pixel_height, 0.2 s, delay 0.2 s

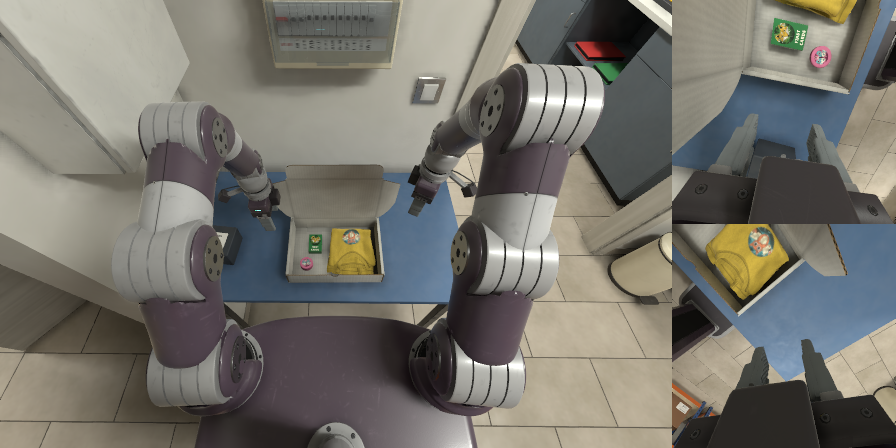R 216 619 447, -5 100 1, 45 1 89, 40. L -191 707 464, 7 100 1, 1 1 -100, 59. Base. Head 0 58. Camera 912, 0 85 53, 100 0 0

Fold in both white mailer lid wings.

R406186297502471504500 L266194281499501496490
